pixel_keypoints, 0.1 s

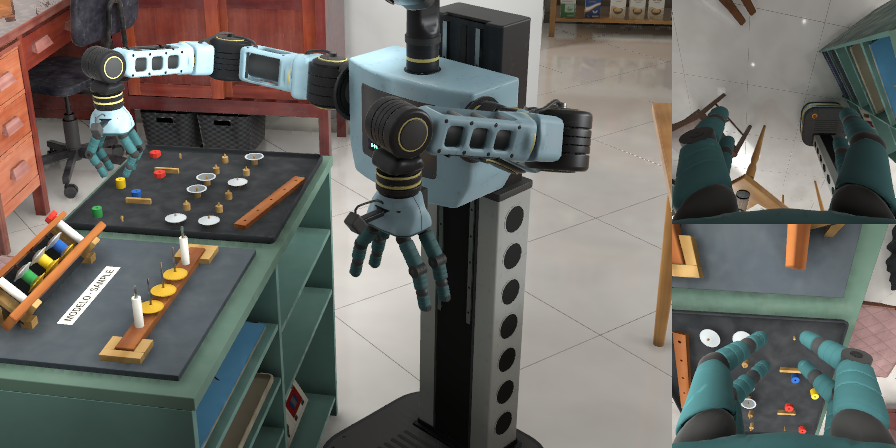R -452 -116 2118, 4 90 43, -99 -3 14, 32, tips 19 -24 131, 19 24 131, -19 24 131, -19 -24 131. L 85 76 1392, 3 90 43, -67 -31 68, 112, tips 19 66 131, 19 -66 131, -19 -66 131, -19 66 131. Base. Camera 947, -2 -90 -43

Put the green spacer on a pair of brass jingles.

R265352532283431531261430531t500500500i500500500m500500500r500499500 L561462500528557500596607500
